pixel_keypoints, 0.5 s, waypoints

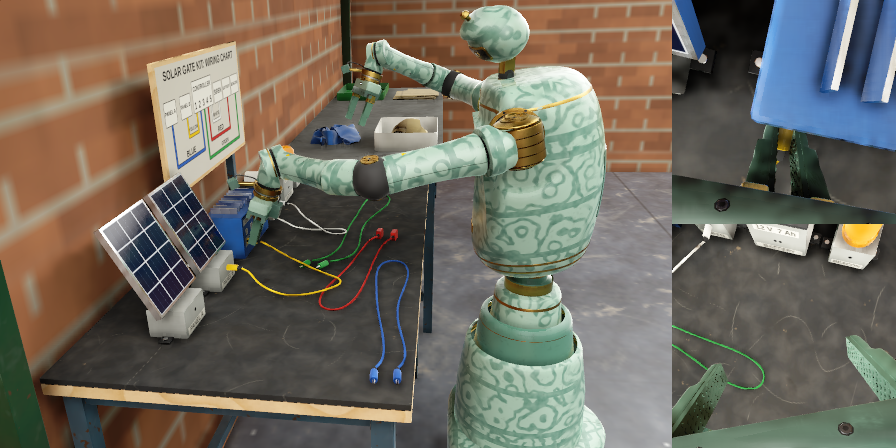R 62 -335 1911, -34 91 22, -31 -33 89, 110. L -206 36 1523, -29 87 40, 16 -37 92, 13. Base. Camera 1465, -4 -93 -36

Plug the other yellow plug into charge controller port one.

R531288501525348501511337501 L431458499420518495417523503 B501500499
